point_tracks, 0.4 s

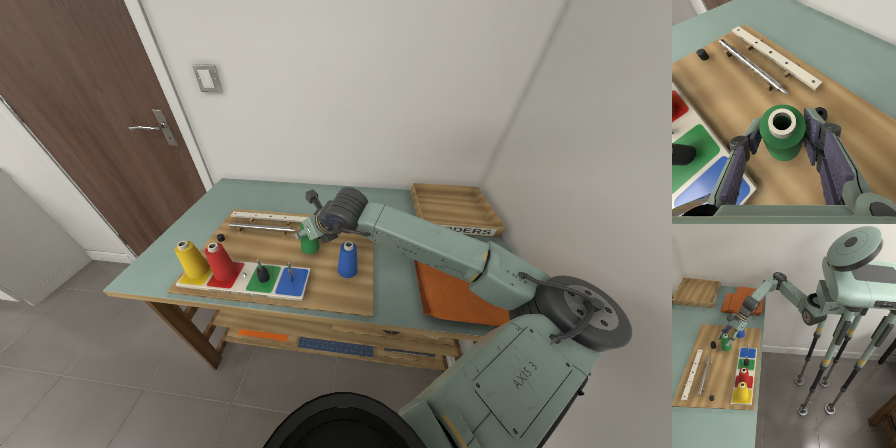R -81 21 658, -42 19 89, 81 -38 46, 49. Base. Camera 1312, 0 -77 -64
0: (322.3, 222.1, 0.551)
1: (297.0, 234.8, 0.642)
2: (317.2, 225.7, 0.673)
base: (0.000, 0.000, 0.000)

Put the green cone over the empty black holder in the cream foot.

0: (303.6, 212.8, 0.487)
1: (276.5, 231.0, 0.571)
2: (295.0, 220.5, 0.603)
